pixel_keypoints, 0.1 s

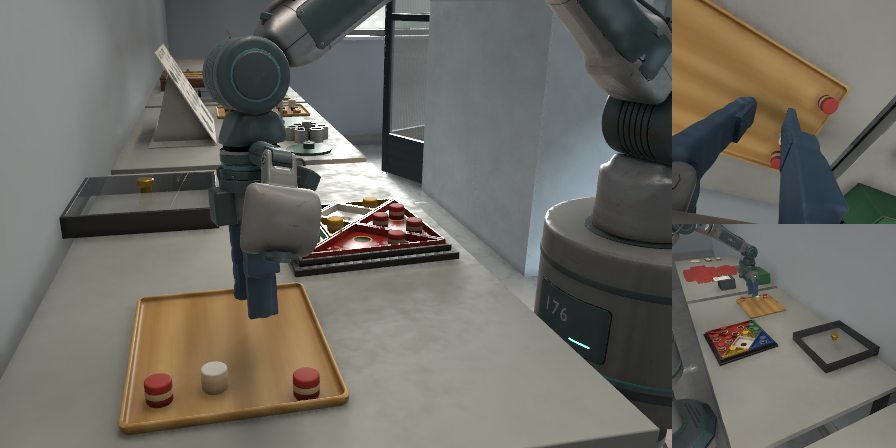R -83 89 697, 3 96 26, 41 23 -89, 35. Base. Camera 394, 0 -94 -33

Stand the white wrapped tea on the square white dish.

R383484431385638435399666430 B500500500
